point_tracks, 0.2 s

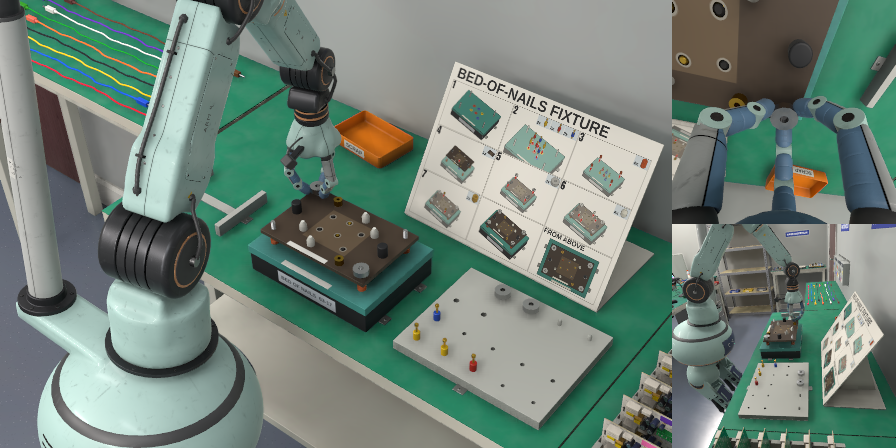R -33 -69 1916, 6 77 64, -54 -52 66, 22, tips 0 -19 147, 17 9 147, -16 9 147. Base. Camera 2081, -5 -77 -64
0: (312.1, 130.5, 1.839)
1: (322.9, 190.5, 1.902)
2: (310.6, 179.2, 1.930)
3: (0.000, -0.019, 0.147)
4: (0.017, 0.009, 0.147)
5: (-0.016, 0.009, 0.147)
base: (0.000, 0.000, 0.000)

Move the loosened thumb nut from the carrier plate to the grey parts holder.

0: (311.8, 130.4, 1.838)
1: (323.0, 186.6, 1.909)
2: (309.7, 182.9, 1.920)
3: (0.000, -0.013, 0.143)
4: (0.008, 0.003, 0.142)
5: (-0.007, 0.006, 0.143)
